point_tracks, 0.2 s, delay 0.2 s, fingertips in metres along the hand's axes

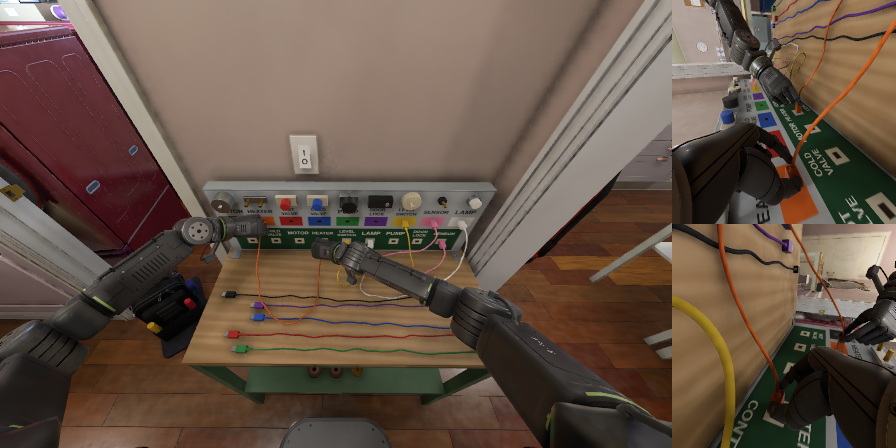R -45 82 763, -1 -12 99, -100 0 -1, 9, tips 14 25 104, 13 56 105, 5 38 53, -9 36 47, -18 35 43. L -234 12 695, 0 -10 99, -100 1 0, 8, tips 17 -25 104, 19 -54 105, 6 -37 53, -8 -36 47, -18 -35 43. Base. Head 0 45. Camera 1462, 0 -71 -71
0: (319.8, 256.6, 0.644)
1: (326.1, 247.2, 0.763)
2: (317.5, 247.1, 0.763)
3 thumb: (0.014, 0.025, 0.104)
4 index: (0.013, 0.056, 0.105)
5 middle: (0.005, 0.038, 0.053)
6 ring: (-0.009, 0.036, 0.047)
7 little: (-0.018, 0.035, 0.043)
10: (243.7, 232.5, 0.575)
11: (254.9, 227.0, 0.695)
12: (264.0, 226.9, 0.695)
13 thumb: (0.017, -0.025, 0.104)
14 index: (0.019, -0.054, 0.105)
15 middle: (0.006, -0.037, 0.053)
16 ring: (-0.008, -0.036, 0.047)
17 little: (-0.018, -0.035, 0.043)
base: (0.000, 0.000, 0.000)
head: (0.000, 0.785)

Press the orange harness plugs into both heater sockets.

0: (318.8, 258.6, 0.637)
1: (326.2, 249.7, 0.756)
2: (316.9, 249.7, 0.757)
3 thumb: (0.013, 0.023, 0.104)
4 index: (0.013, 0.056, 0.106)
5 middle: (0.005, 0.038, 0.059)
6 ring: (-0.009, 0.035, 0.051)
7 little: (-0.017, 0.032, 0.047)
10: (242.5, 235.6, 0.569)
11: (253.8, 229.8, 0.688)
12: (263.4, 229.9, 0.688)
13 thumb: (0.014, -0.023, 0.104)
14 index: (0.015, -0.056, 0.105)
15 middle: (0.006, -0.036, 0.059)
16 ring: (-0.008, -0.034, 0.051)
17 little: (-0.018, -0.034, 0.047)
head: (0.002, 0.787)
